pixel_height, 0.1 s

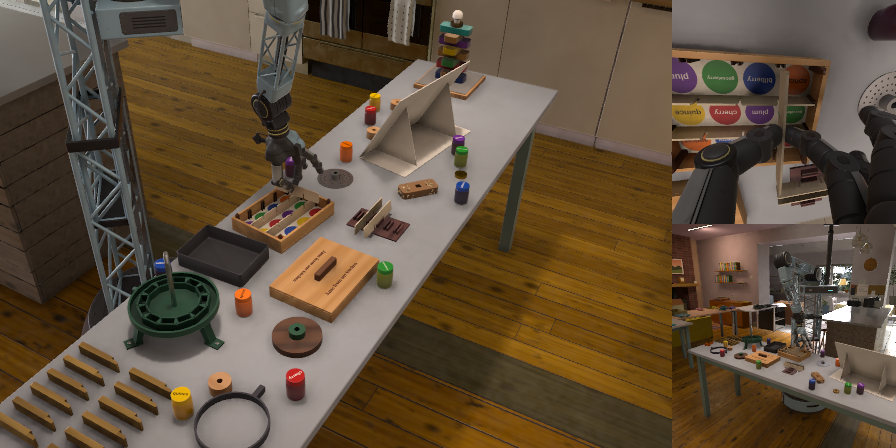R -117 1094 1693, 17 98 7, 57 -16 80, 0, tips 0 -12 175, 30 94 177, 0 7 177, -30 95 176. Base. Camera 1194, 1 59 81, 100 -1 0

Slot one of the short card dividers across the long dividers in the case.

R290183099500501500500t500517491i500500500m500474485r500500500 B500500500
